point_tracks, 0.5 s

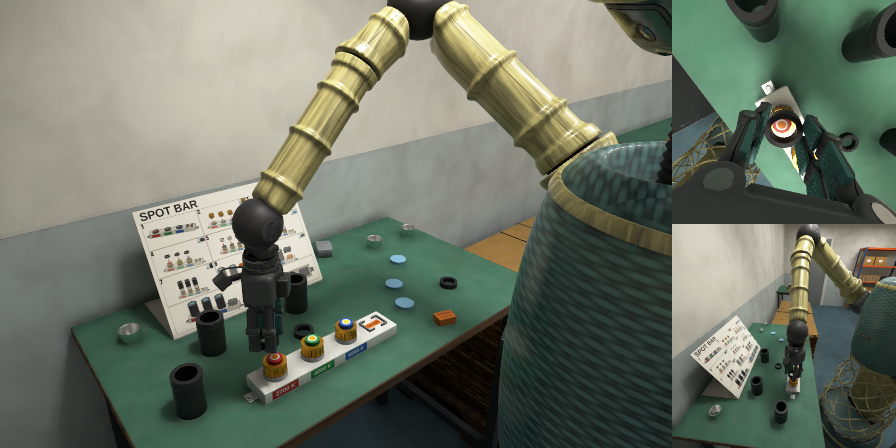R -132 208 938, 0 91 42, 10 -41 90, 43. Base. Camera 1496, 0 -91 -41
0: (261.2, 278.5, 0.888)
1: (261.3, 343.8, 0.909)
2: (269.0, 323.4, 0.966)
base: (0.000, 0.000, 0.000)

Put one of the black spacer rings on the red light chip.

0: (268.4, 285.3, 0.893)
1: (268.7, 349.1, 0.917)
2: (275.2, 330.3, 0.969)
